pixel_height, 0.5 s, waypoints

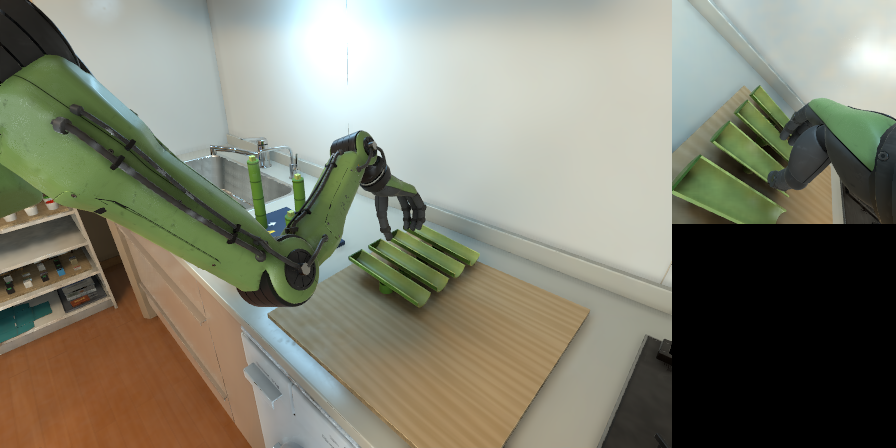R 127 394 689, 17 97 -17, 75 -1 66, 50, tips 15 14 124, 21 79 125, 4 79 125, -13 80 122. Base. Camera 532, -1 48 88, 100 3 0

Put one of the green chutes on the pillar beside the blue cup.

R397243100501499500499t500500500i500500500m500500500r500499500 B500500500
